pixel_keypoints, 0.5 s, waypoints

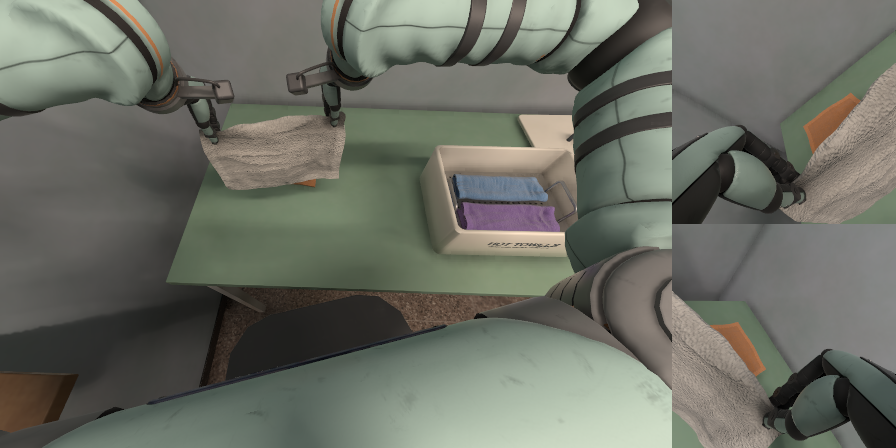R -6 -193 422, -2 46 89, -23 -87 45, 1, tips 12 29 105, 18 42 105, 6 43 106. L -206 -153 396, -3 47 88, 23 86 -45, 1, tips 13 -29 106, 18 -44 106, 7 -42 105. Base. Camera 1403, 2 -47 -89

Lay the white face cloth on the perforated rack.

R495222500496343503494333497t504530486i497481490m498491495 L334244501376368503376358498t504468485i497520490m498510495 B496457487
